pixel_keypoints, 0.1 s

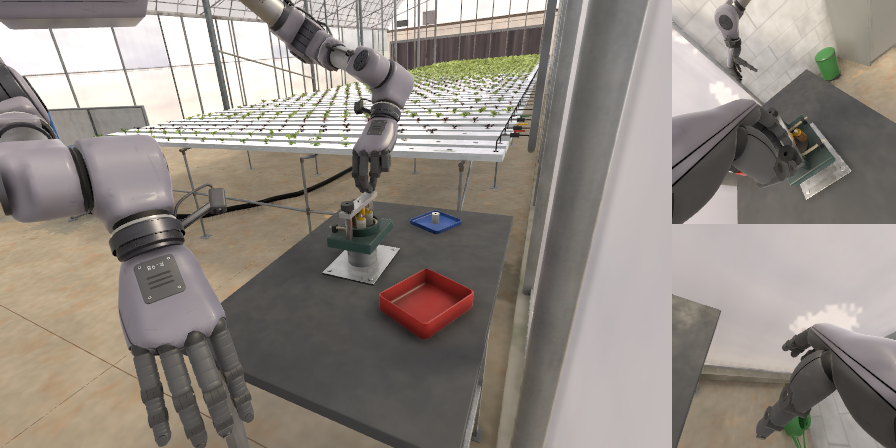R -124 154 364, 8 91 41, 56 30 -77, 96, tips 15 -12 123, 26 105 124, 5 106 125, -16 106 122, -40 102 103. L 72 -87 779, 8 90 42, 51 -40 76, 19, tips 14 -30 124, 22 -64 125, 5 -63 125, -11 -40 63, -27 -38 57. Camera 412, -8 -91 -41

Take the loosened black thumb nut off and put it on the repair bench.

R348574500364676500397783499 L529355499531435494532441504t503481494i499510497m500509496r500500498l500500498
